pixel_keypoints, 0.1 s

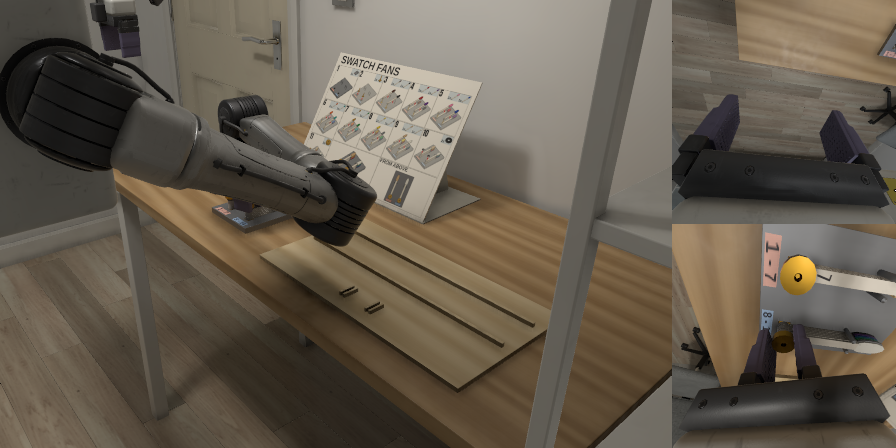R -173 -43 1196, -1 90 44, 51 -38 77, 23. L -462 -380 1305, 0 90 44, 63 35 -70, 94. Base. Camera 538, 0 -90 -44

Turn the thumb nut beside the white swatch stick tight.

R409379500402474495421458505 L278149500 B500500500
